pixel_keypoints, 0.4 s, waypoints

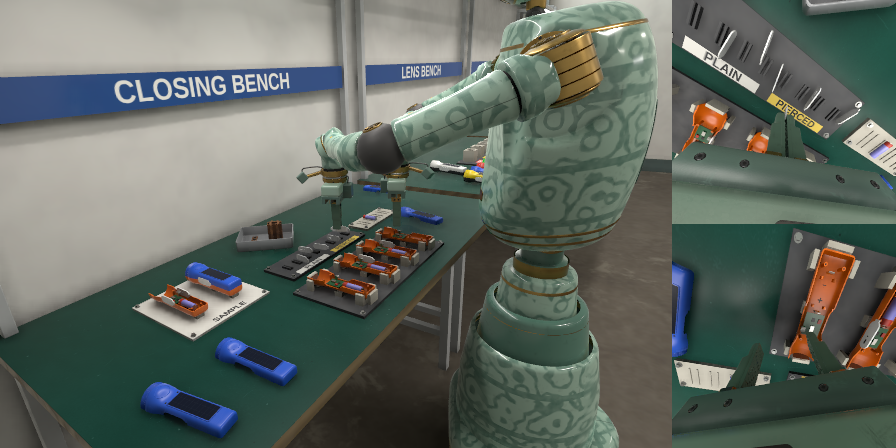R 173 -18 1140, 5 94 35, -17 35 -92, 61. L 4 0 1081, 5 93 35, 23 -35 91, 1. Base. Camera 452, -5 -94 -35

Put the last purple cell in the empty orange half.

R547421550542474546552487550 L508435478509500475511502482 B500500500
